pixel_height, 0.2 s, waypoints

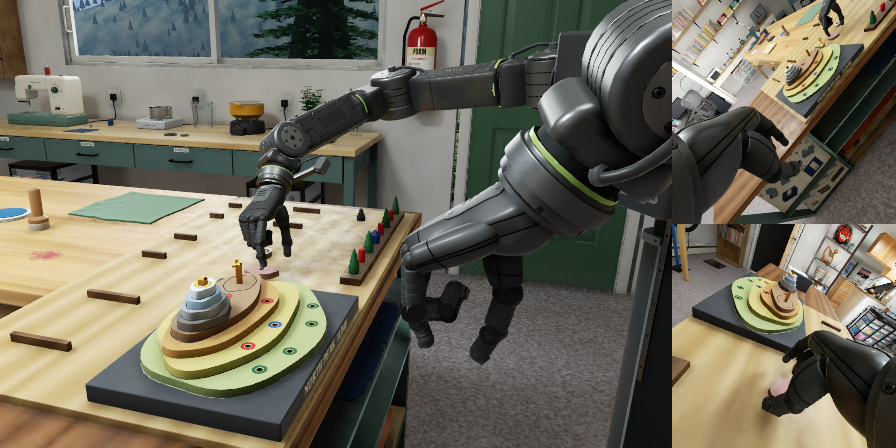R -96 316 842, 18 97 -18, -50 -7 -87, 36, tips 13 6 104, 13 72 105, 5 37 62, -9 34 55, -18 33 50. L 81 183 332, 0 100 0, 87 0 -49, 14, tips 12 -21 104, 13 -58 106, 6 -37 62, -8 -34 55, -18 -33 50. Base. Camera 366, 0 30 96, 100 -1 0

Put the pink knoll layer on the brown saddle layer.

R272253052510495520501t500499500i500500500m500500500r500500500l501500499 L452338182500500500499t500500500i500500500m500500499r500500500l500500500 B500500500
